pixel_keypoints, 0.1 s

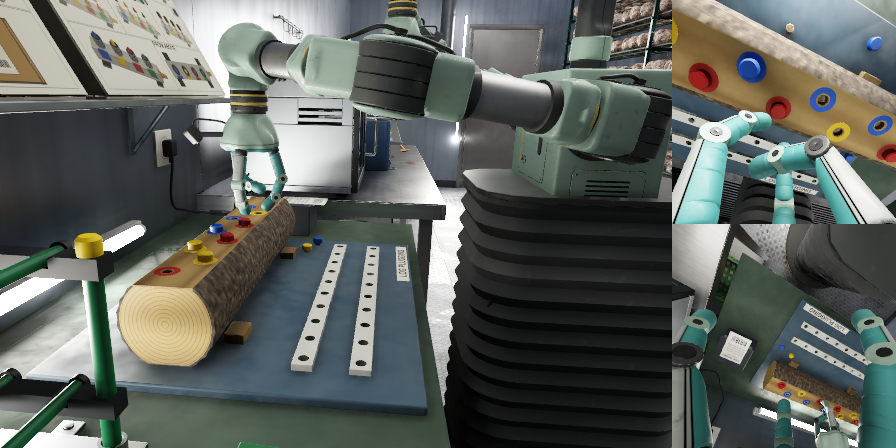R 135 -284 1035, -2 97 26, -10 26 -96, 142, tips 0 -82 147, 71 41 147, -71 41 147. L -143 -35 812, -3 96 26, -74 -19 64, 33, tips 0 -25 111, 21 -12 146, -22 -12 147. Base. Camera 331, 2 -97 -26

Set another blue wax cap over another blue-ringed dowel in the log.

R564214500560303500562302500 L416360501409464499426470503t500516515i500500500m501500500 B500500500
